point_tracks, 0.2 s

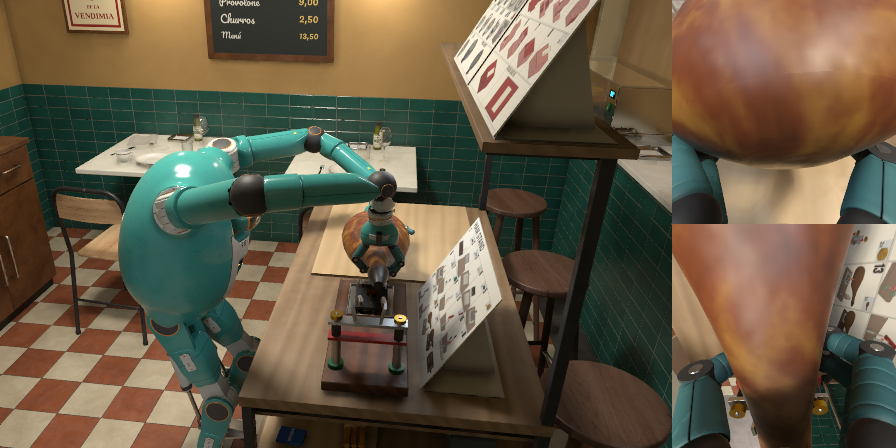R 105 126 1364, 0 91 41, 100 4 -9, 17, tips 0 -17 130, 12 17 131, -12 16 130. L 126 48 1680, -7 75 -66, -99 4 16, 101, tips 0 44 143, 12 -107 125, -12 -42 146. Base. Camera 1767, 1 -91 -42
0: (378.6, 230.1, 1.314)
1: (369.8, 273.5, 1.365)
2: (384.5, 274.2, 1.362)
3: (0.000, -0.017, 0.130)
4: (0.012, 0.017, 0.131)
5: (-0.012, 0.016, 0.130)
10: (377.0, 209.9, 1.759)
11: (356.4, 239.5, 1.690)
12: (395.8, 237.9, 1.670)
13: (0.000, 0.044, 0.143)
14: (0.012, -0.107, 0.125)
15: (-0.012, -0.042, 0.146)
base: (0.000, 0.000, 0.000)

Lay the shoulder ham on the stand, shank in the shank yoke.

0: (377.9, 224.7, 1.313)
1: (372.2, 268.3, 1.364)
2: (381.1, 268.6, 1.362)
3: (0.000, -0.005, 0.119)
4: (0.012, 0.001, 0.122)
5: (-0.012, 0.017, 0.131)
10: (376.8, 205.0, 1.749)
11: (358.3, 234.4, 1.680)
12: (392.9, 232.8, 1.661)
13: (0.000, 0.038, 0.143)
14: (0.012, -0.108, 0.123)
15: (-0.012, -0.042, 0.145)
base: (-0.003, -0.027, -0.008)
